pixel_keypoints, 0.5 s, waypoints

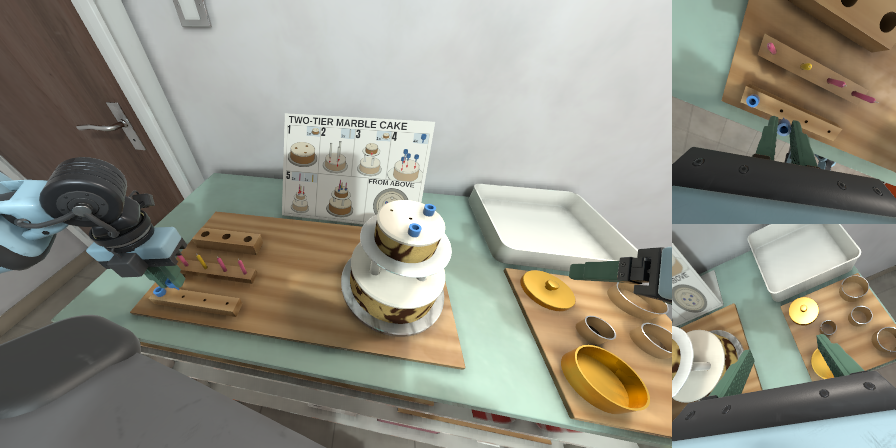R 368 75 282, 20 20 96, 94 25 -25, 88. L -321 109 435, 0 73 69, 100 -4 4, 18. Base. Head 20 43. Camera 473, 0 -73 -68

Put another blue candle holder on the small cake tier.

R903601503737568502845608501 L326456361371539389352540388 B500501500 E496500
